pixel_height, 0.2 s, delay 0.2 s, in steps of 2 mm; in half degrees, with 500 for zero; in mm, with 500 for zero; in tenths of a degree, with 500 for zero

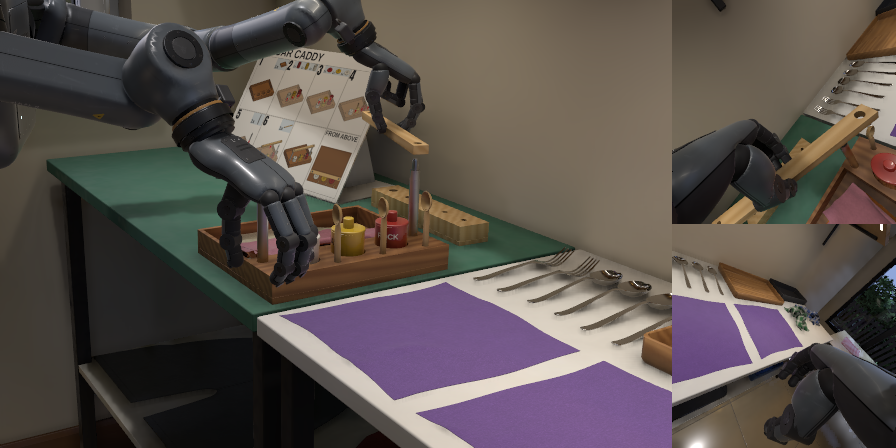R -69 307 894, 0 100 0, 88 0 -48, 55, tips 16 11 124, 27 82 125, 6 83 125, -16 83 121. L 96 265 1451, -2 100 0, -98 -1 -20, 18, tips 17 -30 123, 25 -65 124, 6 -64 124, -14 -42 57. Base. Camera 1264, 0 29 96, 100 -2 0

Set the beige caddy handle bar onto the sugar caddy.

R264259478500500500501t500500500i500500500m500500500r500500500 L384127499500525500485t503477492i499512496m500511496r500499499 B500500500
